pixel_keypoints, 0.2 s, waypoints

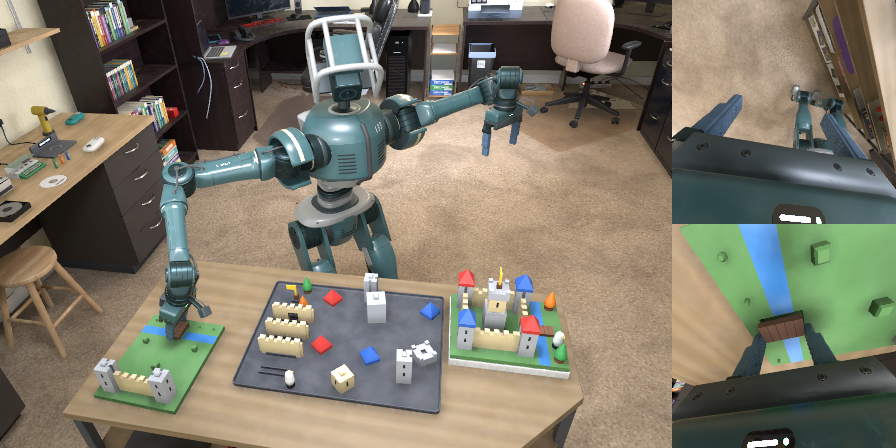R -432 278 1345, -25 74 62, -26 57 -78, 54. L 497 -238 1510, 6 82 57, -83 35 -42, 110. Base. Camera 1006, -5 -82 -57

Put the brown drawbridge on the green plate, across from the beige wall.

R343609500346639497335665502 L666326500 B500500500
